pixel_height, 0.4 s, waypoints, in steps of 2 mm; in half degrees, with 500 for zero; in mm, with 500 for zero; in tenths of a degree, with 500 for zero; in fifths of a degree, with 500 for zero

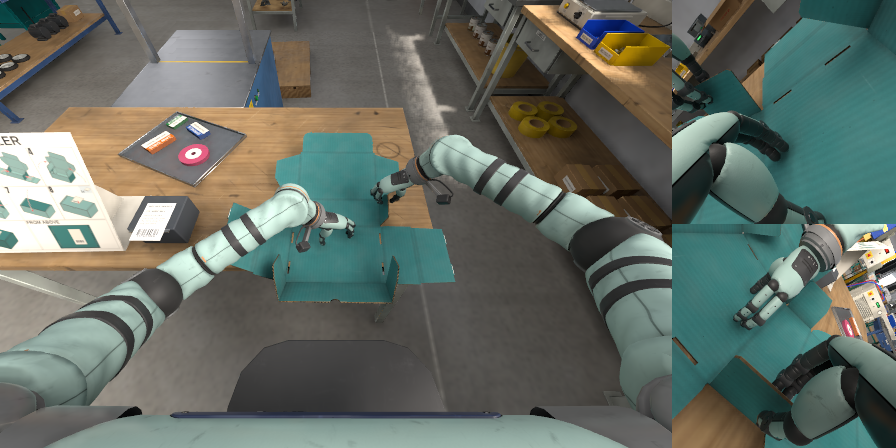R 134 523 420, 0 98 19, -100 -1 1, 17, tips 13 23 104, 17 51 105, 4 53 105. L 1 588 340, 1 100 1, -94 1 -33, 62, tips 13 -1 104, 17 -76 105, 4 -76 105. Base. Head 0 52. Camera 1403, 0 84 55, 100 0 0

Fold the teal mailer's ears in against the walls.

R385199440500501500488t500505501i500491500m500493501 L335239403499500501499t501497500m501497501 B500500501 E499499
